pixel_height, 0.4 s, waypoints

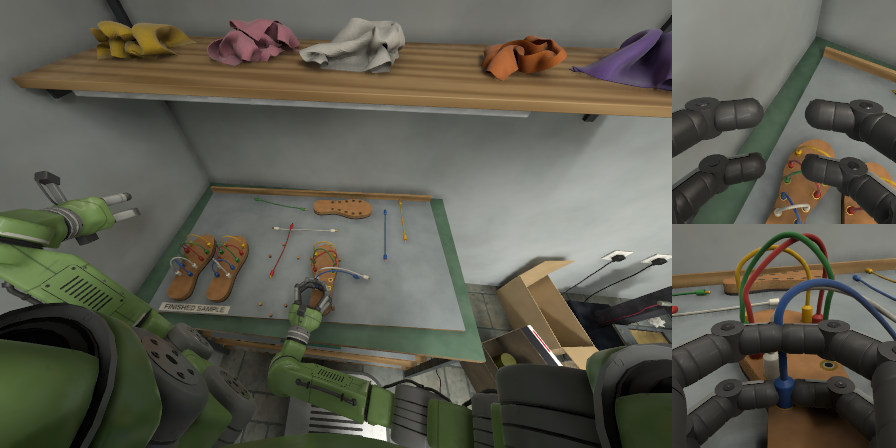R -58 664 299, 26 3 96, 96 1 -27, 0, tips 20 -5 129, 18 4 129, -18 10 129, -18 -10 129. L -529 394 363, -30 57 76, 93 0 37, 22, tips 19 18 130, 18 -19 130, -18 -19 131, -18 19 131. Base. Camera 726, 0 78 62, 100 0 0

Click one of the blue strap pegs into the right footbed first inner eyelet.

R317280063500500498501t499489501i500513501m500506501r500494501 L113207331499499500501t500501500i500499500m500500500r500500500 B500500500
